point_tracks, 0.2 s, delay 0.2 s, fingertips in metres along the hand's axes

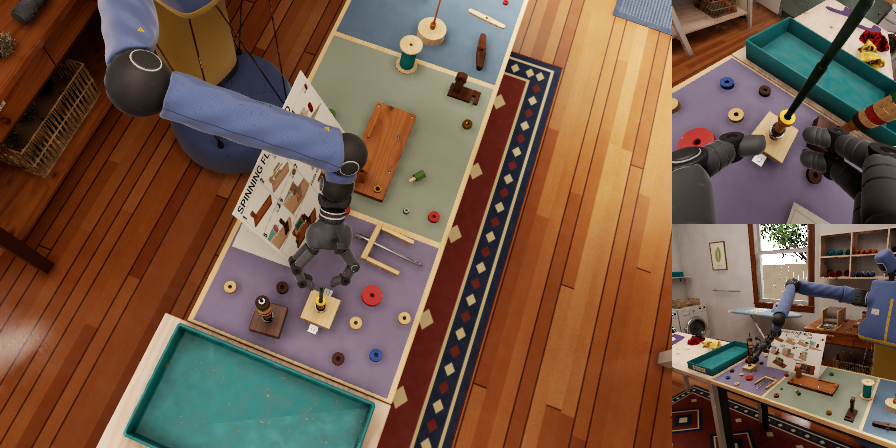R -35 148 1350, -14 90 42, -96 -2 -28, 40, tips 0 -32 159, 15 30 160, -15 30 160. Base. Camera 1430, 3 -36 -93
0: (327.2, 240.3, 1.300)
1: (332.4, 283.9, 1.358)
2: (308.6, 284.1, 1.341)
3 thumb: (0.000, -0.032, 0.159)
4 index: (0.015, 0.030, 0.160)
5 middle: (-0.015, 0.030, 0.160)
base: (0.000, 0.000, 0.000)

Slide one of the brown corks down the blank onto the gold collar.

0: (330.6, 238.8, 1.297)
1: (335.4, 282.4, 1.356)
2: (311.7, 282.6, 1.339)
